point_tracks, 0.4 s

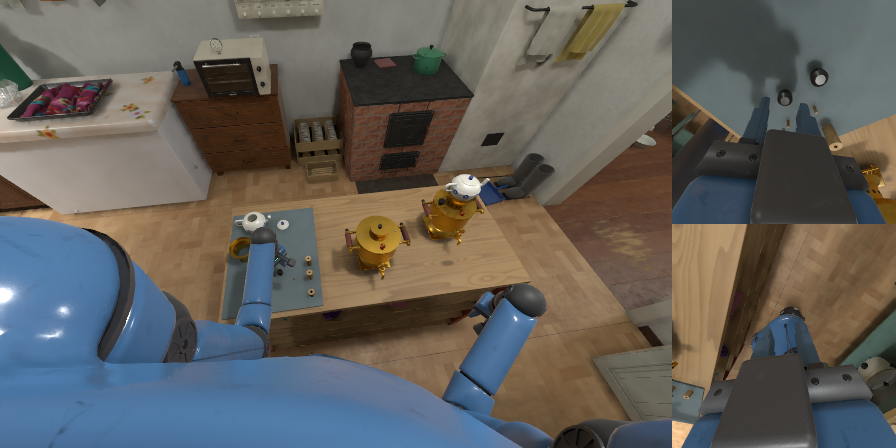R 441 289 744, 5 52 86, 70 59 -40, 32. L -228 172 945, 0 57 82, 61 -65 45, 40. Base. Head 14 56. Camera 947, 0 -56 -83
0: (499.5, 308.9, 0.641)
1: (471.0, 310.9, 0.754)
2: (486.8, 323.6, 0.733)
10: (269.8, 252.8, 0.846)
11: (281.9, 261.6, 0.959)
12: (270.9, 273.0, 0.931)
base: (0.000, 0.000, 0.000)
head: (0.251, 0.971)

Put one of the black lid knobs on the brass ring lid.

0: (499.4, 308.8, 0.641)
1: (470.9, 310.9, 0.754)
2: (486.8, 323.6, 0.734)
10: (271.6, 256.6, 0.872)
11: (279.9, 268.3, 0.976)
12: (276.4, 272.0, 0.967)
